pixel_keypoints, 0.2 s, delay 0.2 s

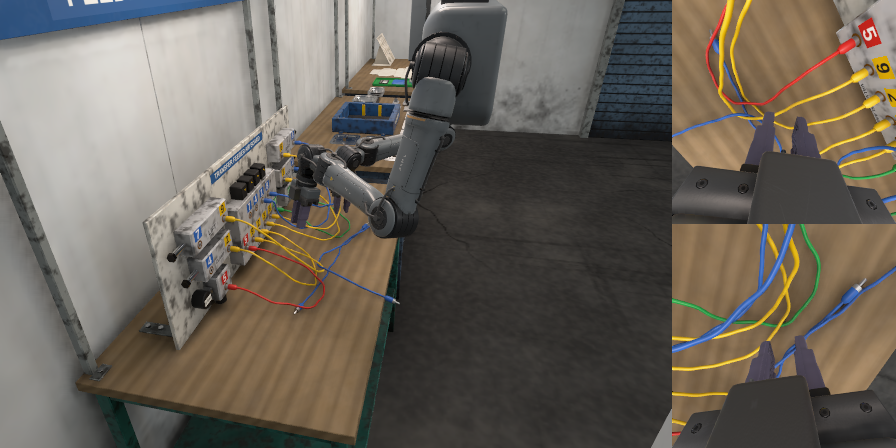R 18 -55 1602, -11 78 62, 95 -10 30, 26. L -115 -8 1380, -22 90 37, -57 -43 70, 23. Base. Camera 871, -2 -87 -49

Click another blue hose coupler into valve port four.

R516430526508469533521469526 L476446530466496524476503529 B500500500
